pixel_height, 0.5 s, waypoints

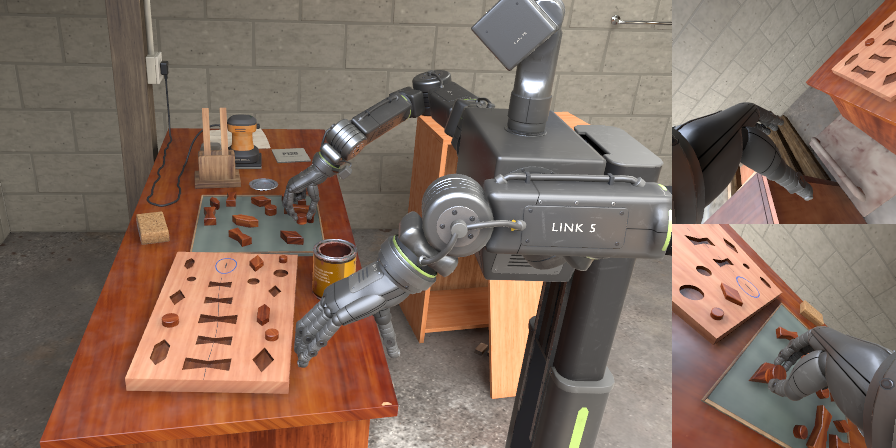R -53 641 1345, 0 100 1, -100 0 -8, 18, tips 13 23 104, 20 53 105, 6 53 106, -8 35 49, -18 34 44. L 33 448 595, 0 100 0, 100 0 1, 81, tips 13 10 103, 18 -89 104, 3 -90 105, -11 -90 102, -24 -88 86. Base. Camera 720, 2 44 90, 100 -4 0

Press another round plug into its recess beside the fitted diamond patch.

R277238078500500500485t501511497i499495498m499494498r500501498l500501499 L348348272500500500500 B500500500
